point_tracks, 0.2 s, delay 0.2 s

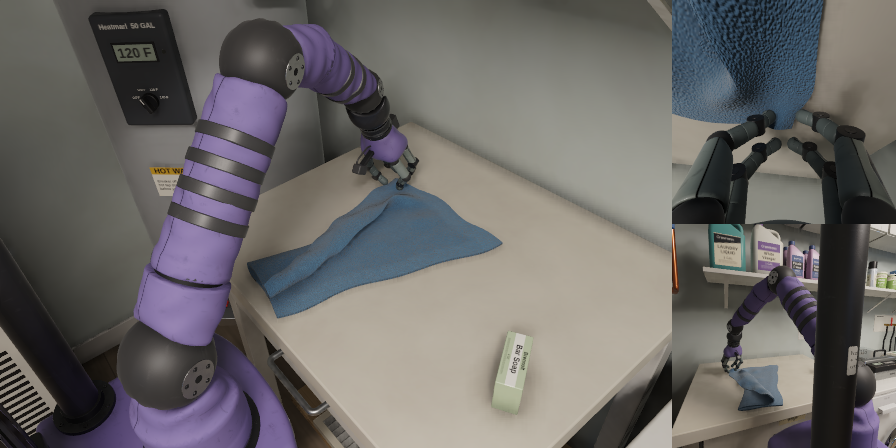R 127 -101 1141, 33 52 79, -78 -31 53, 21, tips 18 -16 147, 18 21 148, -18 11 147, -18 -11 147. Camera 1582, -9 -77 -63
0: (380.4, 138.3, 1.046)
1: (404.0, 177.5, 1.130)
2: (387.3, 172.2, 1.152)
3: (0.018, -0.016, 0.147)
4: (0.018, 0.021, 0.148)
5: (-0.018, 0.011, 0.147)
6: (-0.018, -0.011, 0.147)

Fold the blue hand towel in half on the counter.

0: (381.8, 140.4, 1.046)
1: (401.6, 178.4, 1.134)
2: (391.8, 175.3, 1.147)
3: (0.018, -0.016, 0.146)
4: (0.018, 0.013, 0.147)
5: (-0.018, 0.003, 0.147)
6: (-0.018, -0.003, 0.147)
